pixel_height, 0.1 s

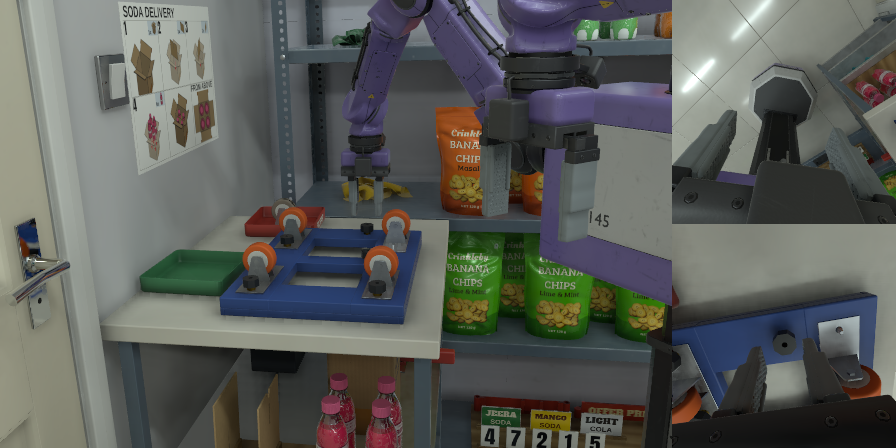R 51 362 1336, 0 100 0, 98 0 -18, 38. L 186 182 634, 0 100 0, -48 0 88, 94. Base. Camera 447, -1 28 96, 100 3 0

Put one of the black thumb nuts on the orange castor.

R366212076500500500500 L530213265 B500500500
